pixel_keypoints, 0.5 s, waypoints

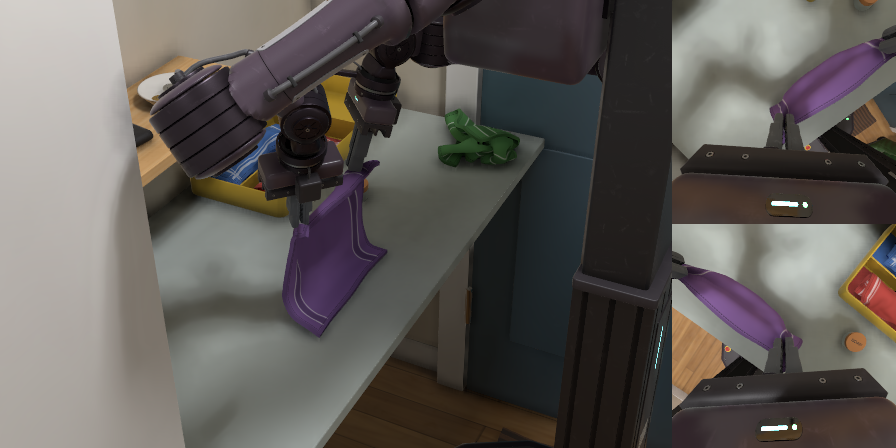R 30 -99 1601, -23 84 49, -23 -53 81, 4. L -54 -11 1472, -5 66 75, 94 -21 25, 4. Base. Camera 995, -3 -83 -55

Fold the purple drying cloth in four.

R516324519502430517498417519 L444419522453502520435508520 B500500500
